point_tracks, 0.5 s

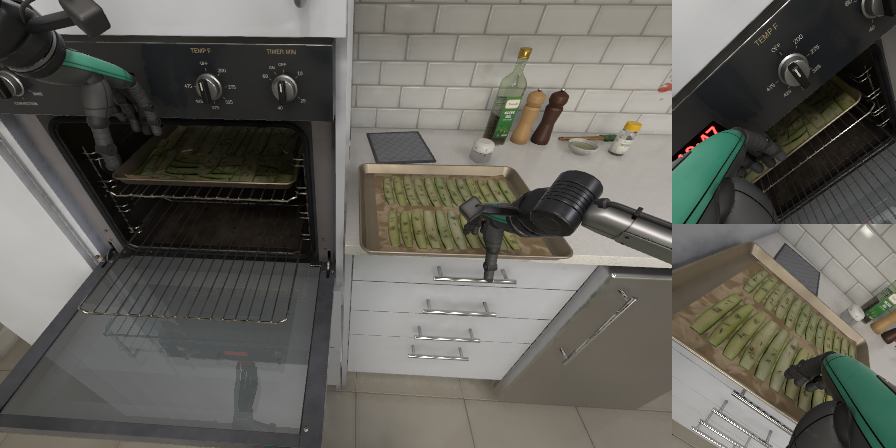R 269 50 588, 1 75 67, 4 -67 74, 96, tips 15 -12 123, 21 106 124, 4 106 125, -13 107 122, -28 104 102. L -293 -119 454, 0 75 66, -10 66 -74, 87, tips 15 4 124, 21 -97 126, 4 -98 125, -12 -98 122, -28 -99 105. Camera 1426, 0 -74 -67
0: (500.1, 198.9, 0.508)
1: (488.0, 274.0, 0.545)
2: (469.3, 228.7, 0.631)
3: (0.015, -0.012, 0.123)
4: (0.021, 0.106, 0.124)
5: (0.004, 0.106, 0.125)
6: (-0.013, 0.107, 0.122)
7: (-0.028, 0.104, 0.102)
10: (89.4, 48.5, 0.374)
11: (109.2, 159.9, 0.414)
12: (152.2, 125.3, 0.493)
13: (0.015, 0.004, 0.124)
14: (0.021, -0.097, 0.126)
15: (0.004, -0.098, 0.125)
16: (-0.012, -0.098, 0.122)
17: (-0.028, -0.099, 0.105)

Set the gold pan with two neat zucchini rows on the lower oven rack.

0: (490.9, 217.7, 0.538)
1: (480.4, 287.8, 0.575)
2: (463.0, 242.7, 0.661)
10: (142.3, 85.0, 0.384)
11: (146.3, 182.4, 0.431)
12: (186.9, 163.5, 0.481)
13: (0.015, -0.017, 0.124)
14: (0.021, -0.081, 0.126)
15: (0.004, -0.083, 0.125)
16: (-0.012, -0.083, 0.122)
17: (-0.028, -0.087, 0.109)
